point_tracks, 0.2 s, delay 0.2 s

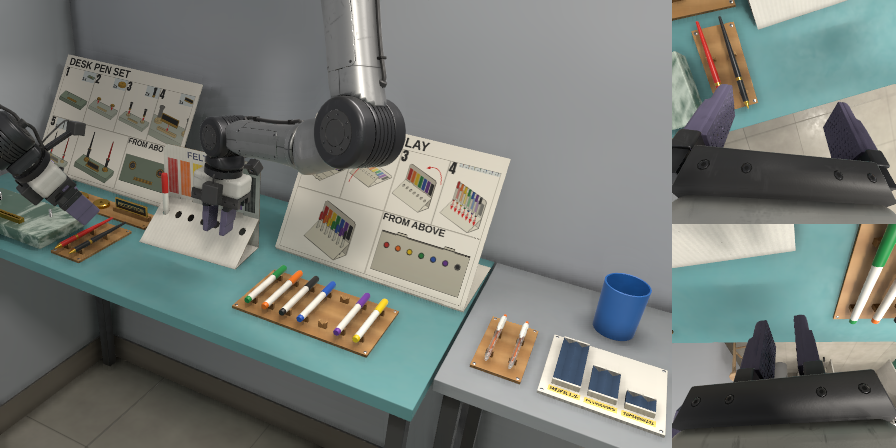R -222 1 1205, -16 91 39, 94 26 -23, 23. L -474 -39 1169, 40 56 73, 64 40 -66, 94. Base. Camera 689, 7 -88 -46
0: (223.1, 163.2, 1.158)
1: (207.2, 220.4, 1.210)
2: (227.5, 226.4, 1.200)
10: (25.8, 160.2, 1.081)
11: (87.1, 213.6, 1.131)
12: (63.9, 190.2, 1.206)
base: (0.000, 0.000, 0.000)

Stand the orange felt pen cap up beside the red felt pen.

0: (280.5, 182.4, 1.175)
1: (251.8, 241.8, 1.182)
2: (272.3, 248.4, 1.169)
10: (25.8, 160.3, 1.081)
11: (87.2, 213.7, 1.131)
12: (63.9, 190.3, 1.206)
